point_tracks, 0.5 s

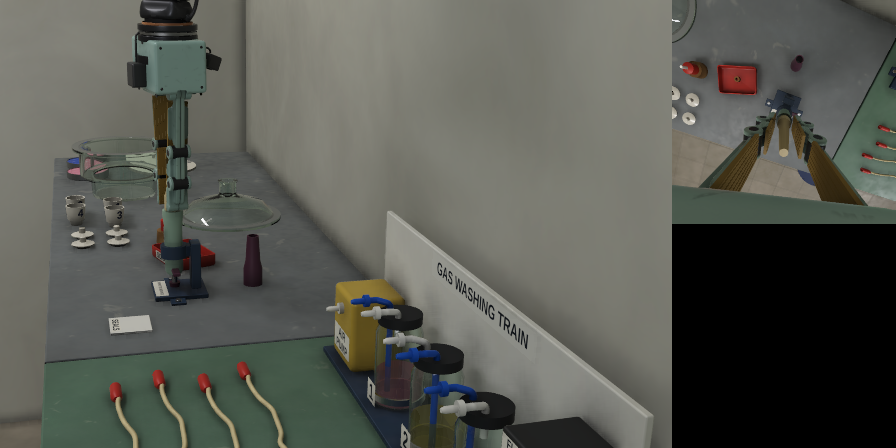R -260 -51 1433, -2 96 28, 48 26 -84, 34. Camera 526, 2 -96 -28
0: (169.2, 115.7, 1.399)
1: (165.9, 186.9, 1.456)
2: (176.9, 194.6, 1.410)

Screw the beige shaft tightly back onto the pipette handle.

0: (169.2, 115.8, 1.399)
1: (169.3, 189.3, 1.441)
2: (173.4, 192.2, 1.425)
